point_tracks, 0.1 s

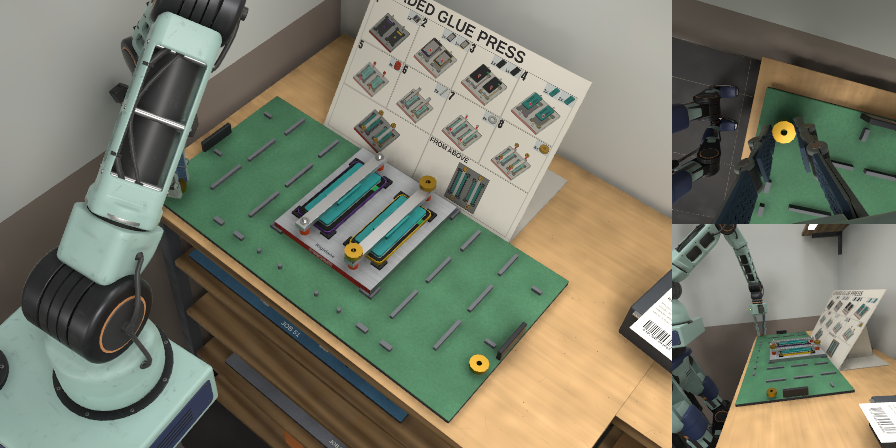R -275 -77 1454, -1 62 78, 20 -77 61, 27. Base. Camera 1137, 1 -62 -78
0: (165.7, 129.2, 1.360)
1: (171.5, 188.6, 1.440)
2: (180.1, 168.6, 1.469)
base: (0.000, 0.000, 0.000)

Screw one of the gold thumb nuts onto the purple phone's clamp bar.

0: (165.9, 115.8, 1.333)
1: (173.0, 175.5, 1.415)
2: (179.5, 158.4, 1.439)
